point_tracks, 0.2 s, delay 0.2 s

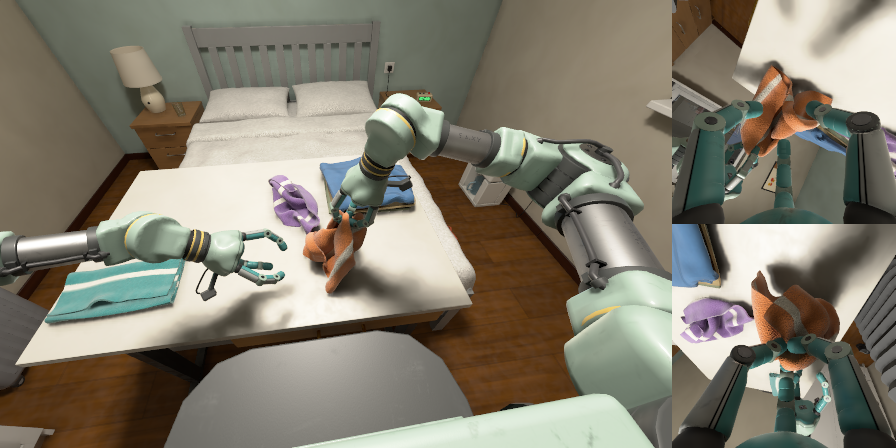R 28 -15 570, -28 56 78, -29 72 -62, 5, tips 0 -4 146, 9 8 142, -11 11 146. L -137 87 564, 75 28 60, -66 33 67, 57, tips 0 37 147, 31 -18 147, -32 -18 147. Base. Head -8 48. Camera 1433, 0 -67 -75
0: (366.7, 179.7, 0.476)
1: (348.4, 212.5, 0.578)
2: (345.6, 220.1, 0.562)
3: (0.000, -0.004, 0.146)
4: (0.009, 0.008, 0.142)
5: (-0.011, 0.011, 0.146)
10: (220.0, 250.2, 0.492)
11: (266.3, 265.2, 0.590)
12: (283.3, 257.6, 0.538)
13: (0.000, 0.037, 0.147)
14: (0.031, -0.018, 0.147)
15: (-0.032, -0.018, 0.147)
base: (0.000, 0.000, 0.000)
head: (-0.141, 0.836)

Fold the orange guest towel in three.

0: (377.6, 152.1, 0.429)
1: (356.7, 187.4, 0.540)
2: (349.9, 201.8, 0.512)
3: (0.000, 0.023, 0.126)
4: (-0.014, -0.008, 0.124)
5: (0.022, -0.013, 0.117)
10: (216.8, 244.2, 0.492)
11: (265.9, 262.3, 0.583)
12: (281.2, 249.9, 0.533)
head: (-0.142, 0.836)
